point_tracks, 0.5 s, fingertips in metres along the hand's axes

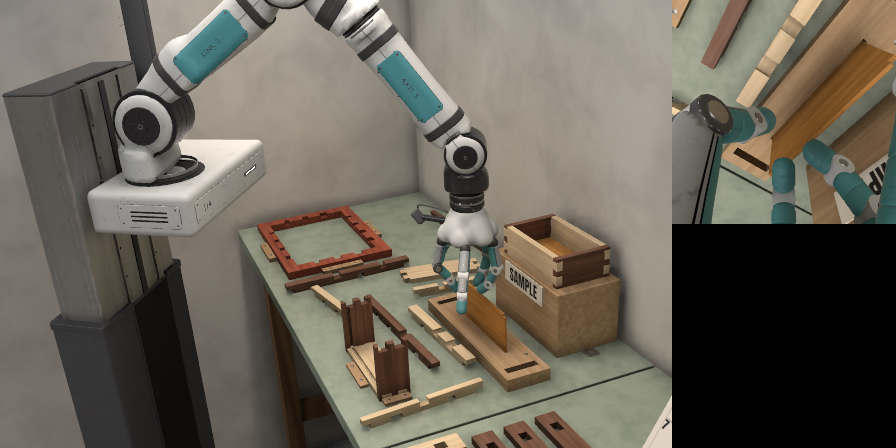R 241 108 1356, 9 92 38, 99 -10 1, 30, tips 0 -23 146, 112 -36 130, 14 18 147, -14 18 146, -113 -36 129. Camera 787, -10 -92 -39
0: (466.5, 221.4, 1.311)
1: (454.6, 283.9, 1.356)
2: (481.9, 281.0, 1.357)
3 thumb: (0.000, -0.023, 0.146)
4 index: (0.112, -0.036, 0.130)
5 middle: (0.014, 0.018, 0.147)
6 ring: (-0.014, 0.018, 0.146)
7 little: (-0.113, -0.036, 0.129)

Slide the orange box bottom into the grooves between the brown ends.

0: (481.8, 225.0, 1.340)
1: (470.8, 287.4, 1.380)
2: (495.0, 281.4, 1.393)
3 thumb: (0.000, -0.024, 0.146)
4 index: (0.113, -0.037, 0.128)
5 middle: (0.014, 0.018, 0.146)
6 ring: (-0.013, 0.018, 0.146)
